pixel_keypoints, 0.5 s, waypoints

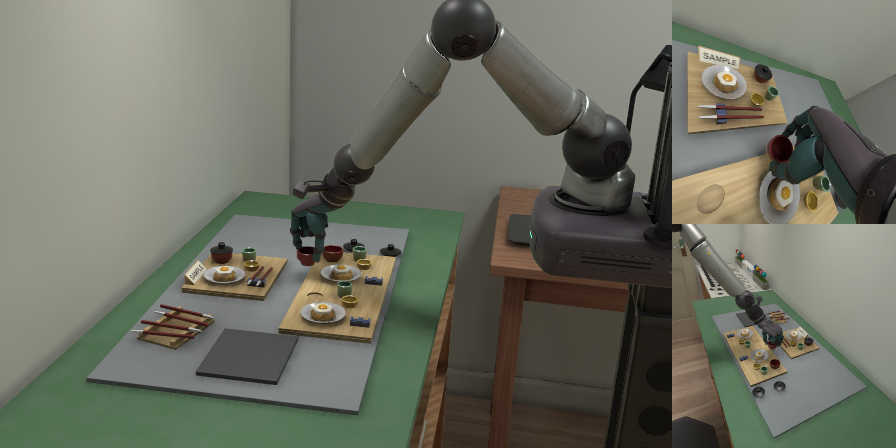R -57 54 1656, -3 94 35, -63 -29 72, 25, tips 15 19 124, 15 73 125, 7 44 64, -10 42 56, -21 41 52. Base. Camera 689, 3 -94 -34

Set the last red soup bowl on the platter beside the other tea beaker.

R479488444484581449472573442t501510499i501491499m500500500r500500500l501500500 B500500500
